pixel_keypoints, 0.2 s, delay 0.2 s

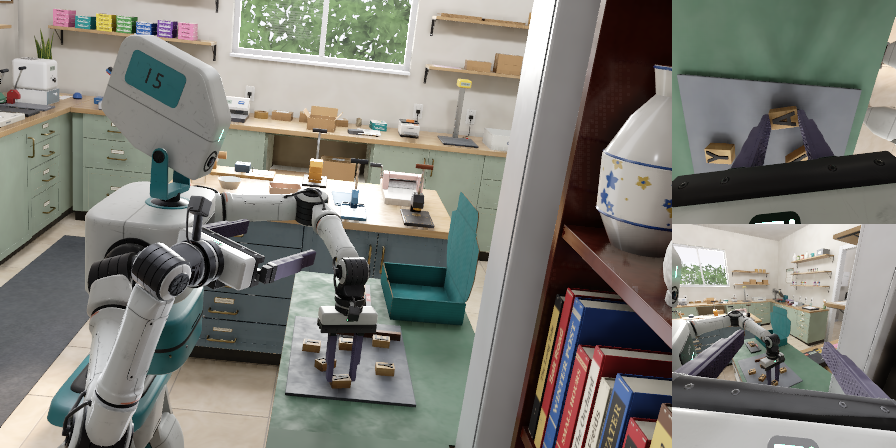R -102 30 1161, 51 -13 85, 83 36 -43, 128. L 12 352 1645, -10 95 29, -97 -3 -25, 44. Base. Camera 1704, 10 -95 -29

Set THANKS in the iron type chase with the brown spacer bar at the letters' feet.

R392544500 L512622502496693503518692501 B500500500
